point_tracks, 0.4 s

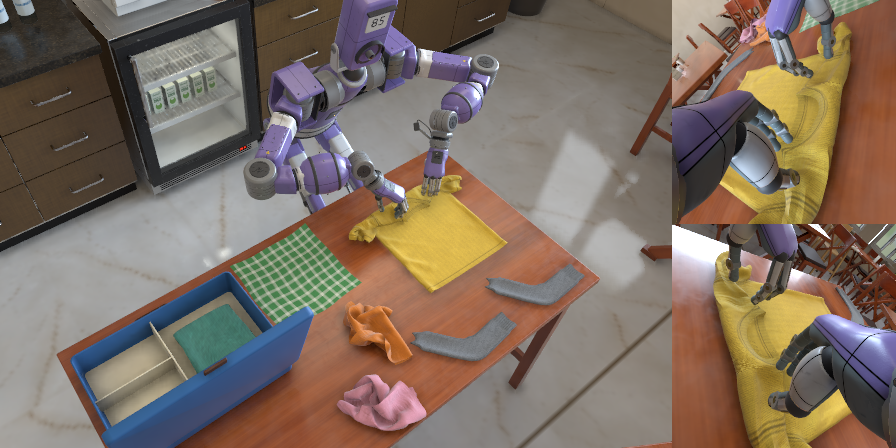R 171 -47 1920, -3 64 77, 100 9 -4, 31, tips 14 22 124, 21 68 126, 4 69 126, -12 69 122. L 299 -123 1990, -3 65 76, 18 -74 65, 35, tips 13 -21 124, 24 -72 127, 3 -71 126, -12 -68 122. Base. Camera 1486, 3 -64 -77
0: (392.9, 181.7, 1.828)
1: (381.1, 207.4, 1.921)
2: (397.1, 208.8, 1.919)
3: (0.014, 0.022, 0.124)
4: (0.021, 0.068, 0.126)
5: (0.004, 0.069, 0.126)
6: (-0.012, 0.069, 0.122)
10: (431.7, 158.8, 1.899)
11: (426.8, 179.7, 2.008)
12: (425.4, 191.6, 1.973)
13: (0.013, -0.021, 0.124)
14: (0.024, -0.072, 0.127)
15: (0.003, -0.071, 0.126)
16: (-0.012, -0.068, 0.122)
base: (0.000, 0.000, 0.000)

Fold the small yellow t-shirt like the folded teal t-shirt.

0: (394.9, 184.4, 1.823)
1: (382.8, 208.5, 1.921)
2: (400.0, 213.3, 1.909)
3: (0.015, 0.021, 0.125)
4: (0.021, 0.072, 0.126)
5: (0.004, 0.072, 0.125)
6: (-0.013, 0.073, 0.122)
10: (434.5, 160.7, 1.895)
11: (427.4, 181.4, 2.005)
12: (430.7, 194.1, 1.967)
13: (0.014, -0.020, 0.124)
14: (0.022, -0.073, 0.126)
15: (0.004, -0.072, 0.125)
16: (-0.013, -0.073, 0.122)
